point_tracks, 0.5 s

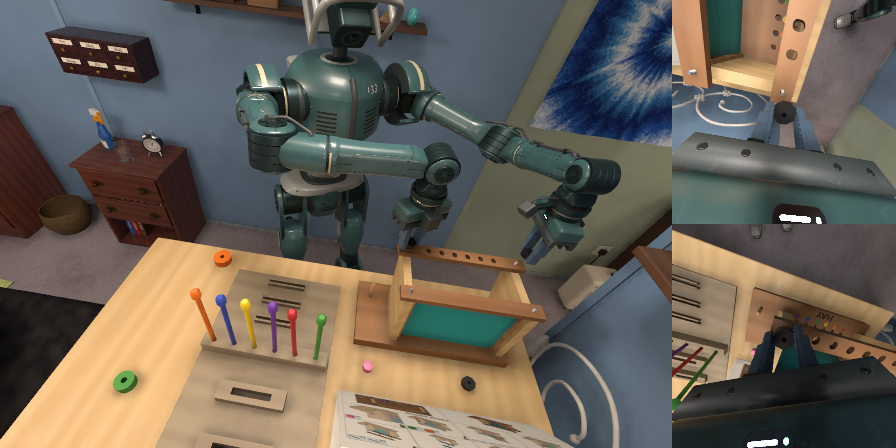R 168 39 699, -9 71 70, 91 -22 34, 27. L 435 65 687, -9 72 69, 11 -68 72, 27. Base. Camera 719, 9 -72 -69
0: (424.1, 200.3, 0.615)
1: (400.0, 242.7, 0.691)
2: (417.1, 237.8, 0.707)
10: (560.9, 212.3, 0.604)
11: (525.6, 244.5, 0.704)
12: (532.8, 260.2, 0.670)
base: (0.000, 0.000, 0.000)

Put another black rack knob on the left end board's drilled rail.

0: (424.1, 200.2, 0.615)
1: (404.9, 241.2, 0.696)
2: (412.2, 239.1, 0.703)
10: (550.5, 216.3, 0.607)
11: (518.6, 252.2, 0.697)
12: (521.5, 258.9, 0.682)
